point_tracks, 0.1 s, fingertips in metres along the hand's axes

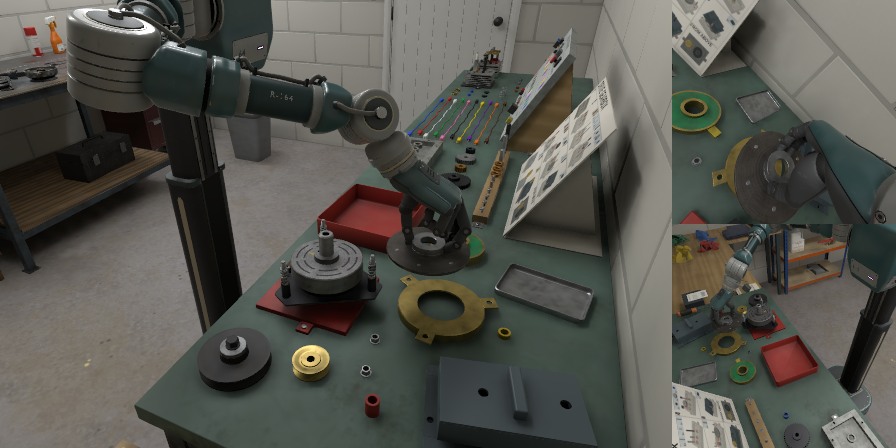R 150 24 717, 1 86 51, 97 10 -20, 43, tips 15 15 124, 25 72 125, 5 74 125, -10 42 56, -22 41 51. Base. Camera 534, -2 -86 -51
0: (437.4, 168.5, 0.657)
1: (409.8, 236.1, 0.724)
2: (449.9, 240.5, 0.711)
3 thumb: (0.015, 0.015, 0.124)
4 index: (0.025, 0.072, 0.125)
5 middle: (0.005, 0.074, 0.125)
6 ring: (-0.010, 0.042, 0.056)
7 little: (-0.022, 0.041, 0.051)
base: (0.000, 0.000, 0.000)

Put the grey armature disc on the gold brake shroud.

0: (450.6, 198.6, 0.676)
1: (427.4, 262.5, 0.741)
2: (457.5, 266.1, 0.731)
3 thumb: (0.019, 0.055, 0.111)
4 index: (0.022, 0.051, 0.119)
5 middle: (0.005, 0.052, 0.117)
6 ring: (-0.011, 0.042, 0.056)
7 little: (-0.021, 0.041, 0.051)
